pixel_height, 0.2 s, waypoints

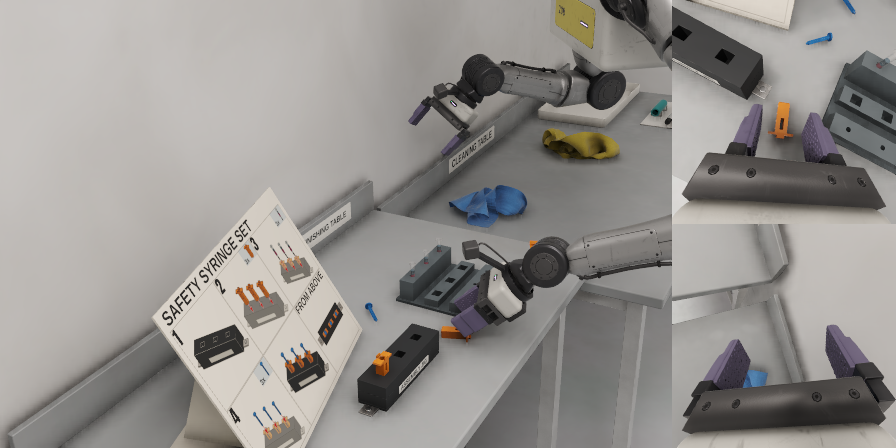R 181 686 1878, -66 74 -7, -64 -52 56, 94. L 179 794 1280, -75 64 16, 21 0 98, 50. Base. Camera 837, -2 43 90, 100 5 0

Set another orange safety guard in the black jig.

R430134151 L464321030500500500494 B500500500
